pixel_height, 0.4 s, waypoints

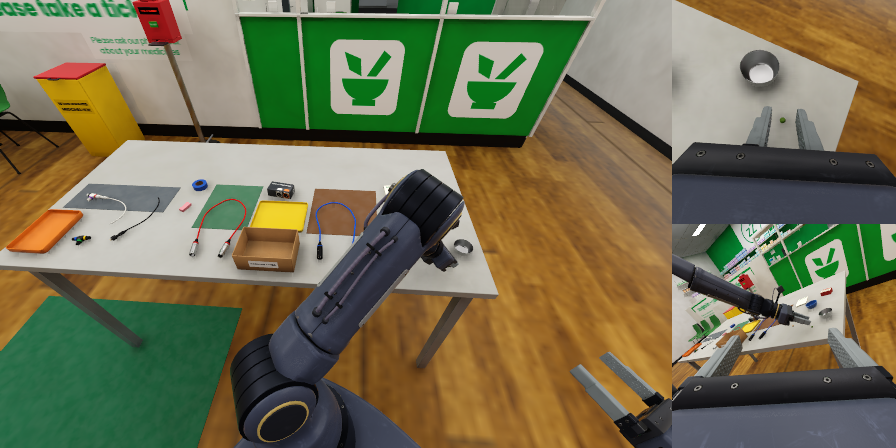R 448 520 159, -36 7 93, 87 39 31, 110. L 346 690 518, 67 71 21, 31 -1 -95, 30. Camera 733, 0 72 69, 100 0 0

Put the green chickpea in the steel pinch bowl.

R596366214500500500500 L448262019
